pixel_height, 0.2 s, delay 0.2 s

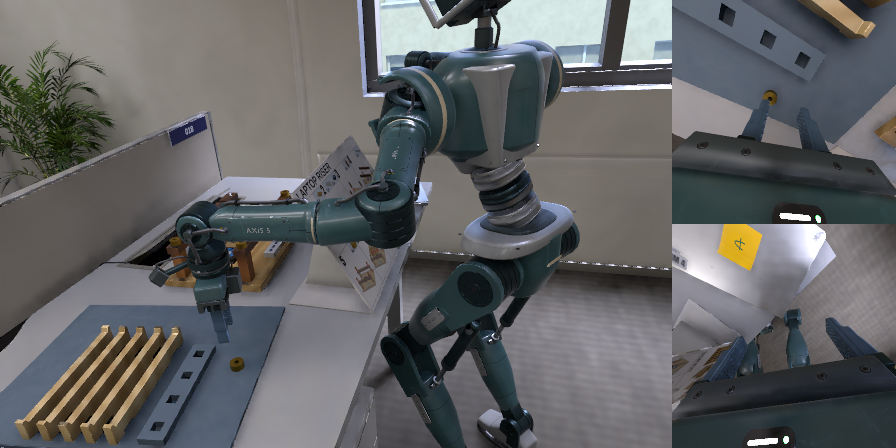R 213 396 1395, 0 100 0, 76 0 64, 110. L -248 522 702, 0 100 0, -11 0 99, 40. Base. Camera 605, -4 43 90, 100 9 0

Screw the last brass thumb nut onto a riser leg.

R418135209 L230337076499471500500 B500500500
